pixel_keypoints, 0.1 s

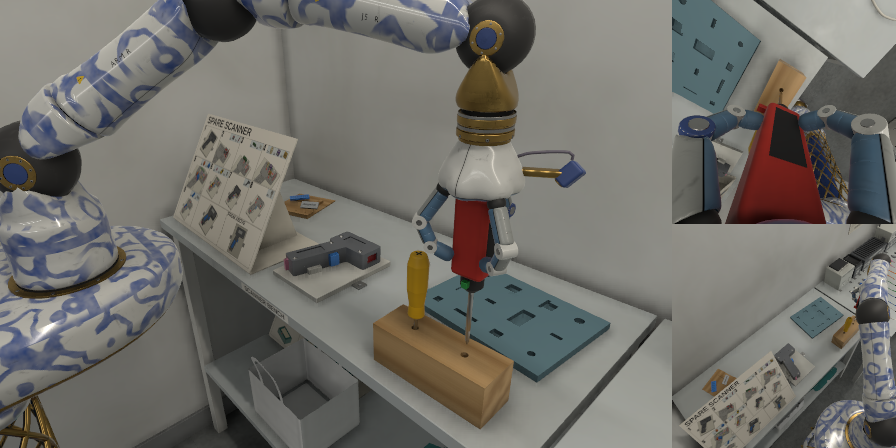R 165 43 563, 4 90 43, -75 31 -59, 44, tips 0 -32 134, 25 11 132, -24 18 133. Base. Camera 1303, -5 -91 -42

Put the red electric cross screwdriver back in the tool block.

R644413503646544495622565511t500523486i474484479m527484478
